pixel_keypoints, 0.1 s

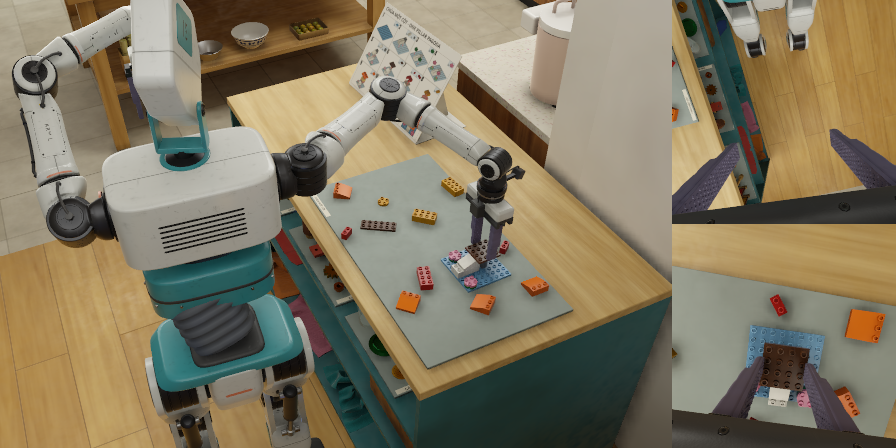R 367 57 1856, 3 74 67, 44 59 -68, 56. L -411 -288 1834, 3 75 67, -95 23 -22, 128. Base. Camera 2165, -3 -75 -67

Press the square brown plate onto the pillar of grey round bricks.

R649483504638525502652550506 L324260500 B500500500
